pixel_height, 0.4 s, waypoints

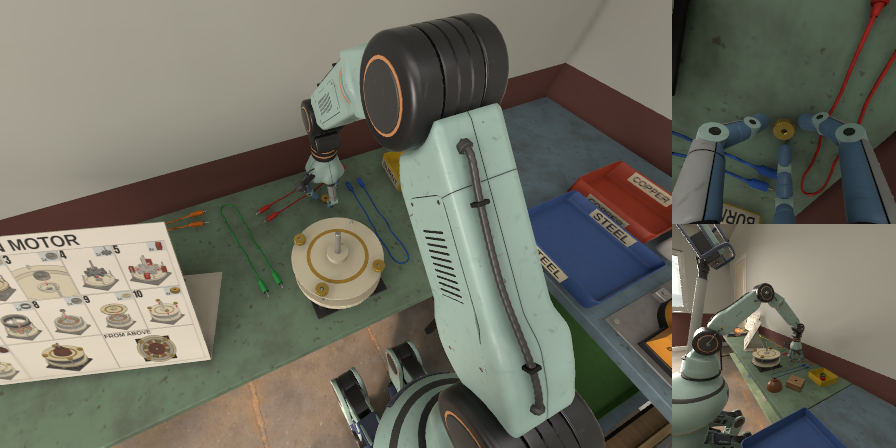R -29 601 515, -1 100 0, -40 0 92, 40, tips 0 -28 147, 24 14 147, -24 15 146. Base. Head -25 55. Camera 623, 0 82 57, 100 0 0

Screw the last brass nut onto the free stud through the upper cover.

R325196017500500500498t500503500i497499500m501499500 B500500500 E499500
